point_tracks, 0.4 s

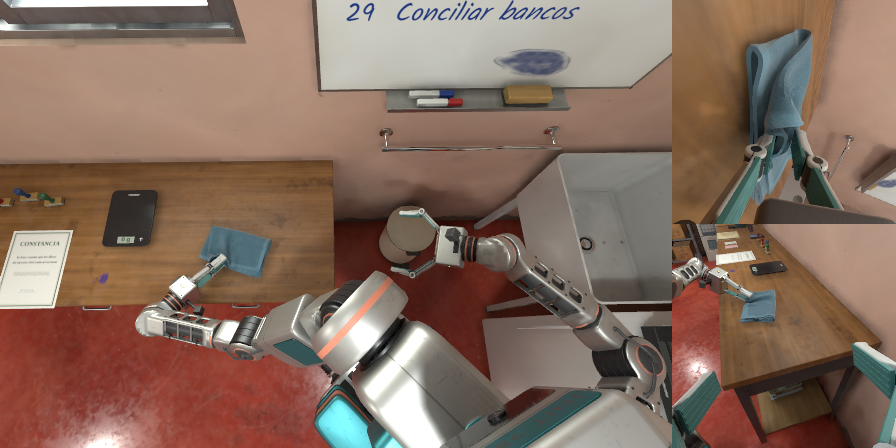R 169 48 899, -85 -8 53, 18 -97 15, 144. L -398 131 1115, 57 -60 57, 22 -56 -80, 20. Camera 1942, 0 -31 -95
0: (439.2, 244.9, 0.836)
1: (390.9, 269.3, 0.887)
2: (399.8, 211.7, 0.911)
10: (191.6, 285.2, 1.047)
11: (219.6, 258.0, 1.099)
12: (220.4, 263.4, 1.131)

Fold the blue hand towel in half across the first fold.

0: (439.1, 244.9, 0.836)
1: (390.9, 269.3, 0.887)
2: (399.8, 211.7, 0.911)
10: (191.0, 284.2, 1.043)
11: (219.0, 255.7, 1.087)
12: (220.3, 263.5, 1.134)
